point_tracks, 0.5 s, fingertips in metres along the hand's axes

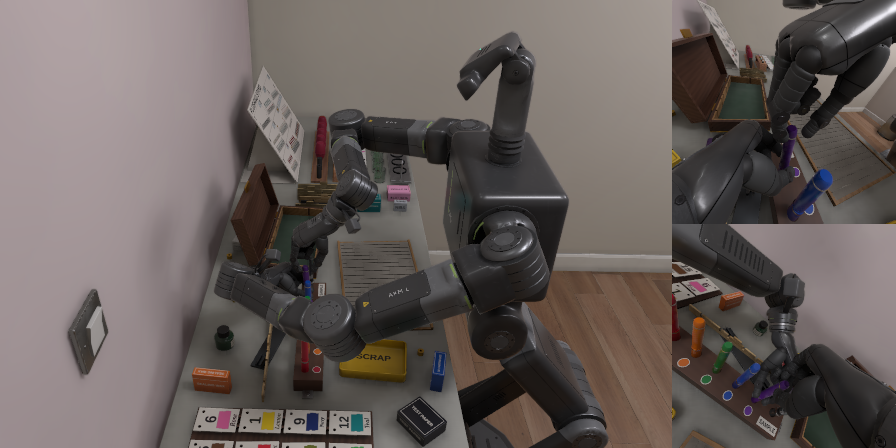R -61 101 1343, -2 83 55, -100 3 -8, 4, tips 17 39 123, 15 71 125, 7 45 76, -9 40 68, -21 39 61. L -66 165 1386, 73 57 37, -1 56 -83, 1, tips 16 -36 123, 16 -59 125, 7 -45 63, -10 -43 56, -22 -42 51. Base. Camera 980, 2 -83 -56
0: (308.4, 223.3, 1.277)
1: (314.0, 266.1, 1.344)
2: (303.6, 266.5, 1.342)
3 thumb: (0.017, 0.039, 0.123)
4 index: (0.015, 0.071, 0.125)
5 middle: (0.007, 0.045, 0.076)
6 ring: (-0.009, 0.040, 0.068)
7 little: (-0.021, 0.039, 0.061)
10: (268.8, 264.5, 1.341)
11: (307.4, 294.4, 1.378)
12: (307.8, 288.7, 1.395)
13 thumb: (0.016, -0.036, 0.123)
14 index: (0.016, -0.059, 0.125)
15 middle: (0.007, -0.045, 0.063)
16 ring: (-0.010, -0.043, 0.056)
17 little: (-0.022, -0.042, 0.051)
base: (0.000, 0.000, 0.000)

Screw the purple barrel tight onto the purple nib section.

0: (308.5, 223.3, 1.277)
1: (313.2, 266.2, 1.344)
2: (304.6, 266.5, 1.342)
3 thumb: (0.008, 0.052, 0.122)
4 index: (0.024, 0.059, 0.124)
5 middle: (0.007, 0.044, 0.076)
6 ring: (-0.009, 0.040, 0.067)
10: (268.7, 264.5, 1.341)
11: (307.3, 294.3, 1.378)
12: (307.7, 288.8, 1.394)
13 thumb: (0.017, -0.045, 0.120)
14 index: (0.017, -0.049, 0.121)
16 ring: (-0.010, -0.044, 0.055)
